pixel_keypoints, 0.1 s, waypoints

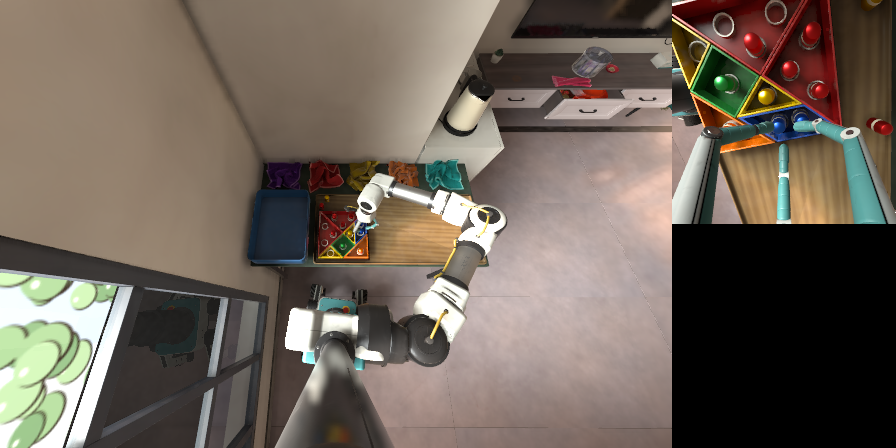R 126 13 1090, 0 36 93, 67 -69 27, 33, tips 0 -23 199, 20 12 199, -20 11 200. Base. Camera 1830, 0 -36 -93

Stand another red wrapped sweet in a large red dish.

R533457539526481533534468536t500500500i500500500m499500500 B500500500
